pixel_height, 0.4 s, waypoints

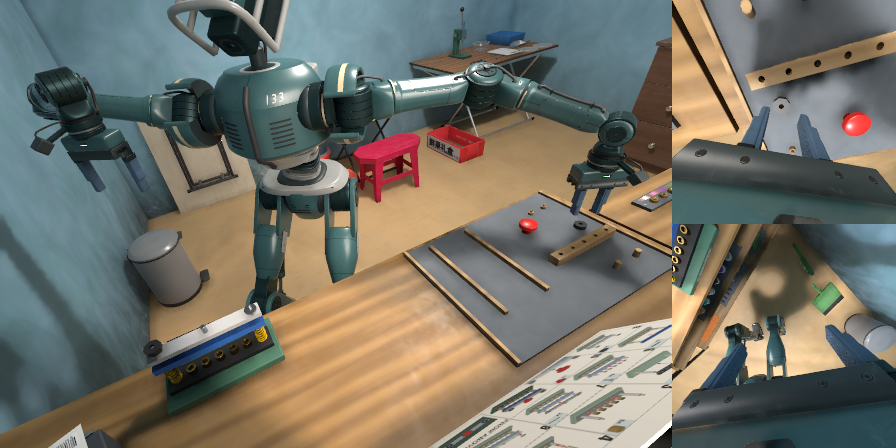R -519 312 633, 0 100 0, -98 0 21, 110. L 563 551 686, -1 100 -1, -100 -1 4, 40. Base. Camera 623, -8 60 80, 99 13 0

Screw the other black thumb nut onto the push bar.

L580223024502487499500 B500500500
